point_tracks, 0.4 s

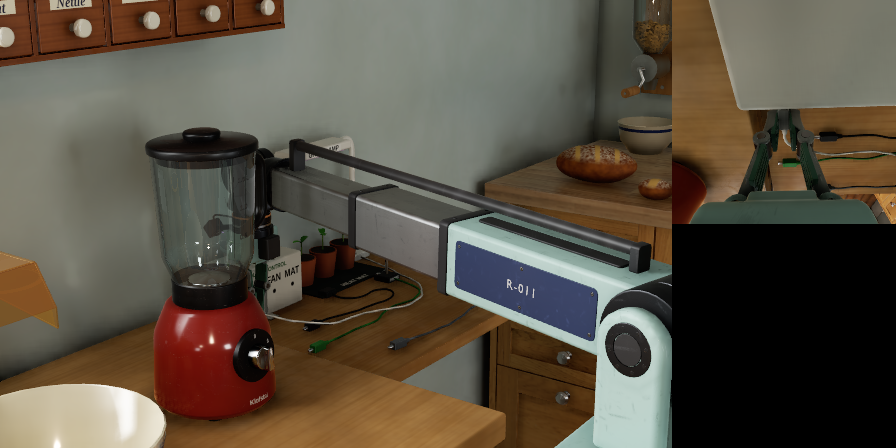R -133 136 1790, 2 96 27, 62 -22 75, 12. Camera 645, -2 -96 -27
0: (251.3, 235.5, 1.757)
1: (247.6, 307.9, 1.778)
2: (260.7, 302.5, 1.802)

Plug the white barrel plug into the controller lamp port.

0: (248.0, 235.0, 1.762)
1: (246.8, 306.2, 1.787)
2: (255.1, 302.8, 1.802)
